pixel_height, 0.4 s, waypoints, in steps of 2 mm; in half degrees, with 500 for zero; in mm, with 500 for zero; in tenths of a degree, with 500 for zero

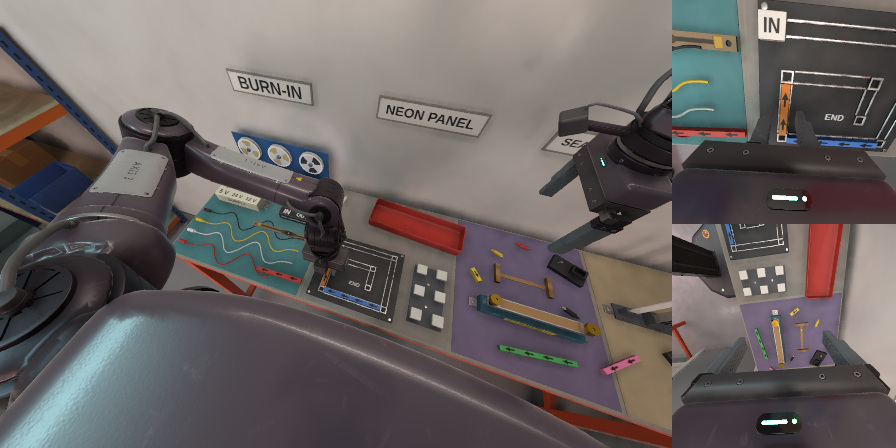R 359 302 210, 0 100 0, 35 0 94, 110. L -26 613 242, 0 100 0, 94 0 -33, 32. Base. Camera 1473, 0 84 54, 100 0 0

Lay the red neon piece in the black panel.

R554215585 L317266437500540500500 B500500500
